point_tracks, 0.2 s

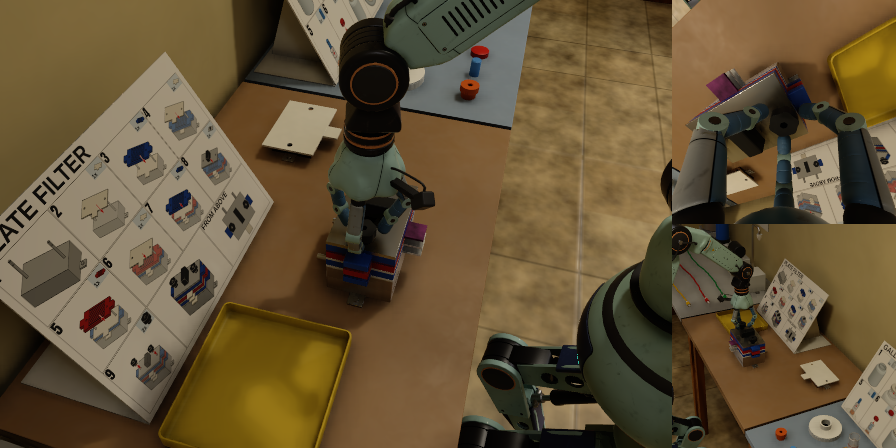R 37 6 797, -1 69 72, -97 17 -17, 41, tips 0 -28 146, 25 14 147, -25 14 147. Camera 707, 0 -69 -72
0: (366.5, 159.7, 0.710)
1: (383.7, 223.8, 0.802)
2: (340.6, 231.3, 0.792)
3: (0.000, -0.028, 0.146)
4: (0.025, 0.014, 0.147)
5: (-0.025, 0.014, 0.147)

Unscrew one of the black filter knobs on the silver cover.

0: (367.1, 159.8, 0.710)
1: (384.2, 232.1, 0.792)
2: (340.8, 223.1, 0.802)
5: (-0.024, 0.014, 0.147)
